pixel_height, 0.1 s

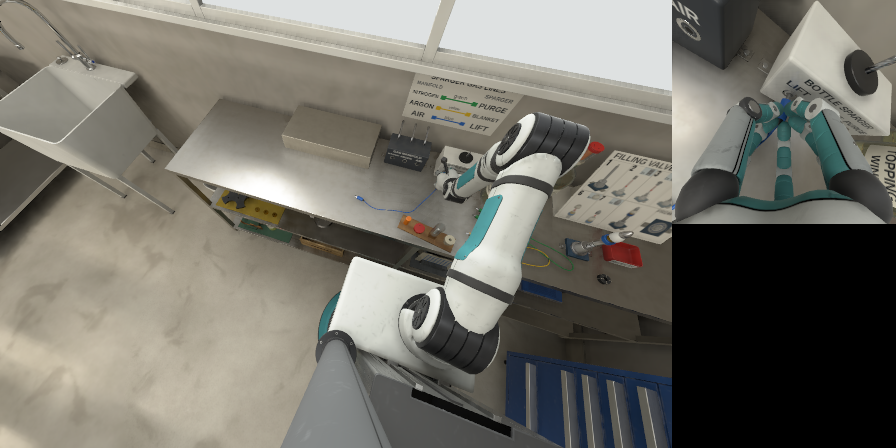R 496 845 605, 27 64 72, 83 23 -51, 13, tips 0 -15 147, 14 -5 146, 8 11 146, -9 12 147, -14 -5 147. Base. Camera 909, 0 92 40, 100 0 0

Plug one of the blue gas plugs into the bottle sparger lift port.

R444176064500500500497t500500500i500500500m500500500r498490496l504509496 B500500500
